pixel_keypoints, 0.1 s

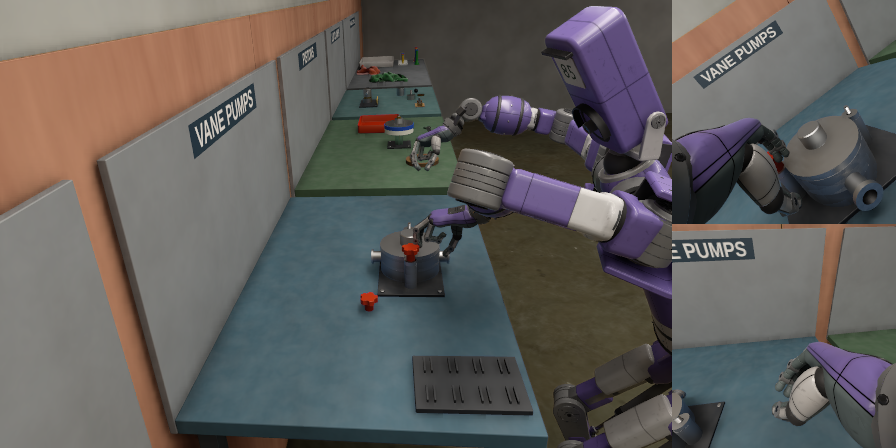R 268 -179 1562, -23 97 -11, -88 -15 46, 14, tips 15 32 124, 23 61 125, 7 61 125, -10 41 66. L 240 57 1252, -27 83 48, 93 35 -8, 52, tips 15 -13 124, 24 -80 125, 9 -79 125, -10 -40 66. Base. Camera 698, -6 -91 -42

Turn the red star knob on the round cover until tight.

R593358499588413500581411498t500500500i500500500m500501500r500500500 L612479478607549479582535478t500500500i500500500m497503499r500500500 B500500500
